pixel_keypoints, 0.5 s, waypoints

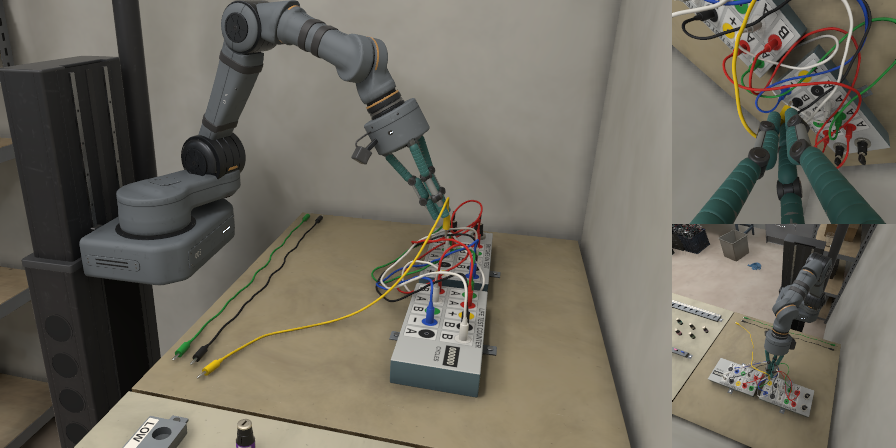R 187 -24 1059, 48 86 17, -82 38 42, 8. Base. Camera 1340, 1 -93 -36

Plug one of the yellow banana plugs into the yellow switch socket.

R570418517605501517595509514
